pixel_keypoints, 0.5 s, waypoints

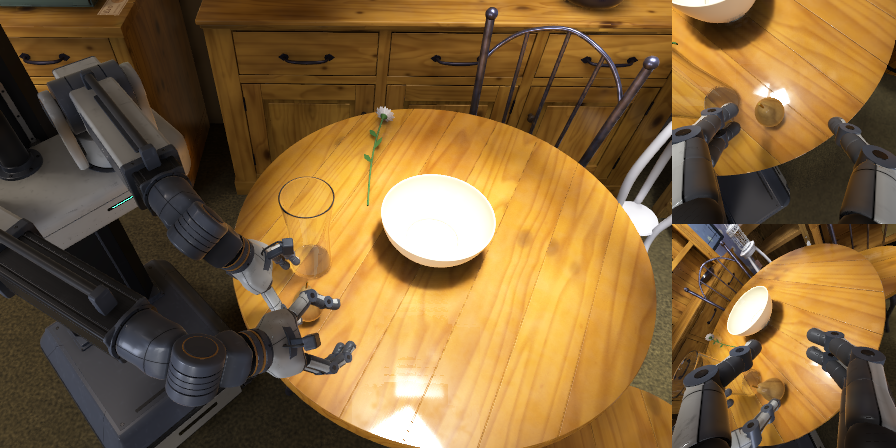R 2 160 775, 70 -6 71, 23 96 -14, 50, tips 0 -34 145, 12 33 146, -12 33 147. L -80 118 902, 49 44 75, 15 80 -58, 99, tips 0 59 146, 12 -57 147, -12 -58 147. Camera 1692, 0 -63 -77

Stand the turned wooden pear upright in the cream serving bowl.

R419712438479644446490715444t500500500i500500500m500500500 L400579532444658533436569531t500500500i500500500m500500500
